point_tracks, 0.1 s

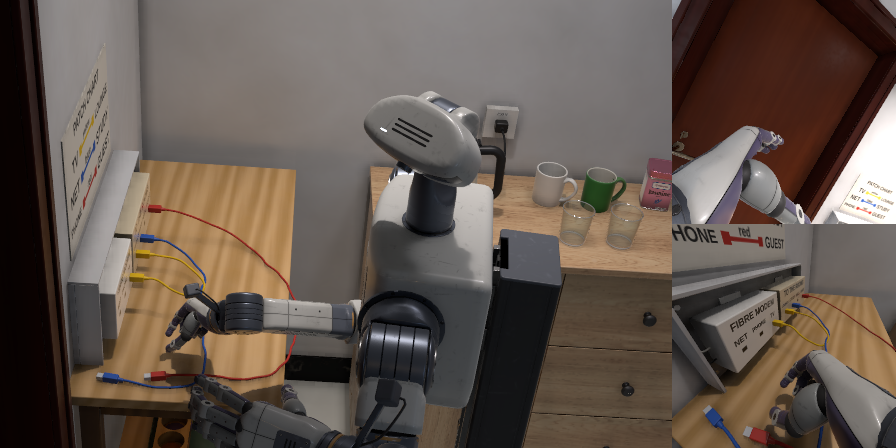R -326 227 2065, -67 66 34, -14 -56 82, 17, tips 15 25 124, 16 70 125, 6 44 74, -10 40 66, -22 40 59. L -111 203 1281, -43 -32 85, 86 14 49, 96, tips 15 12 123, 21 -106 124, 4 -106 125, -13 -107 122, -28 -104 102. Camera 1421, 8 -83 -55
0: (208.6, 299.4, 2.024)
1: (170.2, 344.0, 2.050)
2: (170.0, 331.8, 2.080)
3: (0.015, 0.025, 0.124)
4: (0.016, 0.070, 0.125)
5: (0.006, 0.044, 0.074)
6: (-0.010, 0.040, 0.066)
7: (-0.022, 0.040, 0.059)
10: (282.6, 436.2, 1.180)
11: (286.5, 391.0, 1.310)
12: (200.9, 385.5, 1.253)
13: (0.015, 0.012, 0.123)
14: (0.021, -0.106, 0.124)
15: (0.004, -0.106, 0.125)
16: (-0.013, -0.107, 0.122)
17: (-0.028, -0.104, 0.102)

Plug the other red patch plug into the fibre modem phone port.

0: (209.6, 317.5, 2.005)
1: (171.0, 362.9, 2.029)
2: (170.4, 350.2, 2.060)
3: (0.014, 0.024, 0.124)
4: (0.015, 0.069, 0.125)
5: (0.006, 0.044, 0.075)
7: (-0.021, 0.040, 0.059)
10: (282.8, 436.6, 1.180)
11: (286.5, 391.3, 1.310)
12: (200.9, 385.9, 1.253)
